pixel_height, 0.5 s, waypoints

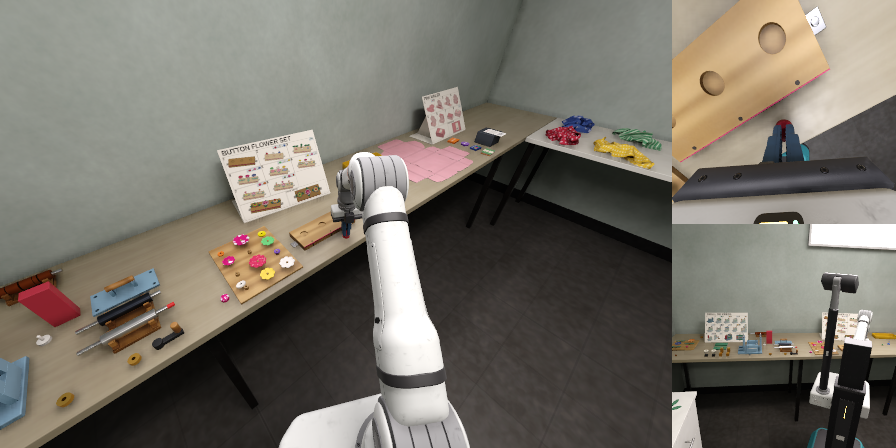R 39 654 731, 0 100 -1, 98 1 22, 5. Base. Head -12 40. Camera 683, 0 64 77, 100 0 0

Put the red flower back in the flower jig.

R320220086501501500495
